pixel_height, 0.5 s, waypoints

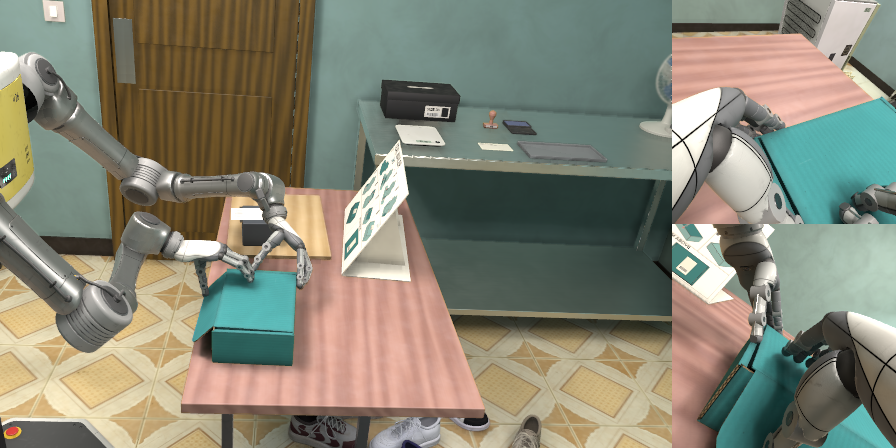R -195 840 1312, 45 89 1, 89 -45 2, 104, tips 9 -9 133, 25 110 136, 6 112 135, -12 113 132. L -78 833 1349, -28 70 -65, -96 -18 21, 104, tips 9 11 132, 25 -113 135, 6 -112 135, -11 -113 132. Base. Camera 922, 4 45 89, 100 -8 0

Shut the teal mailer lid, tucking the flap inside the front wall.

R228285068501500470500t500496499i500502499m500500500r500500500 L276275085500500498487t501494501i500499500m500500500r500499499 B500500500
